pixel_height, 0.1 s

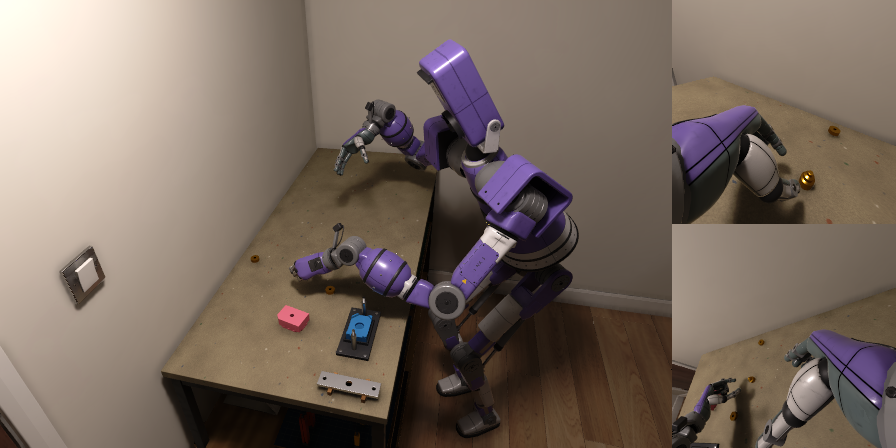R 16 708 1410, -10 51 -86, -84 42 35, 96, tips 15 -12 123, 21 106 124, 4 106 125, -13 107 122. L -151 917 1128, -29 72 63, 91 0 41, 22, tips 15 -21 124, 15 -73 126, 6 -43 75, -10 -40 66. Base. Camera 975, -3 56 83, 100 5 0

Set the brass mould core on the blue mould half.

R350164267 L300268046500500500499t500500500i500500500m500500500r500500500 B500500500
